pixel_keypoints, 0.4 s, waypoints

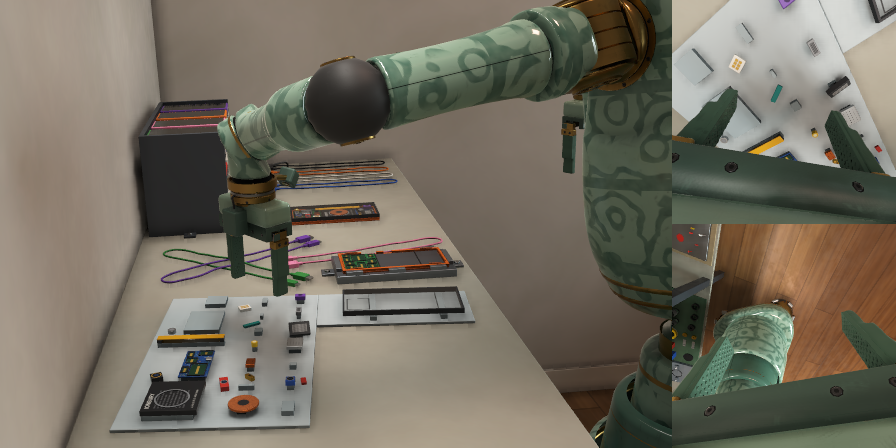R 486 -122 1606, 4 95 30, 76 -22 61, 110. L -113 78 1212, 3 95 31, 68 21 -70, 90. Base. Camera 1285, -3 -95 -31

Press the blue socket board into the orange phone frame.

R752313500 L355511417368661407357614433 B500500500
